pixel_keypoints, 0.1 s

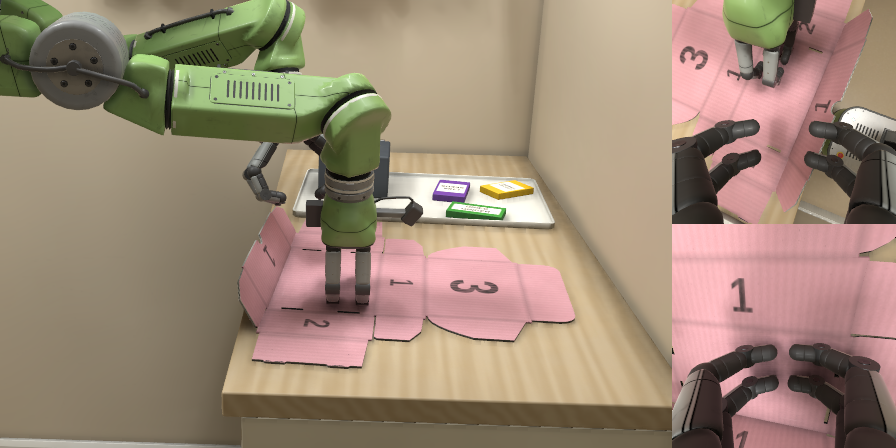R 15 92 1172, -1 87 48, -2 48 -87, 11, tips 18 -14 130, 18 13 130, -18 11 129, -18 -14 131. L -47 -29 1250, 16 99 -2, -96 15 -25, 48, tips 18 32 130, 18 -32 131, -18 -32 131, -18 30 130. Base. Camera 481, 3 -94 -34

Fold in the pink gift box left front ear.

R509499503507606506506631500t500500499i500508506m500515508r500500500 L440333512433465517474454529t500500500i500501500m500500500r500501500 B500500500
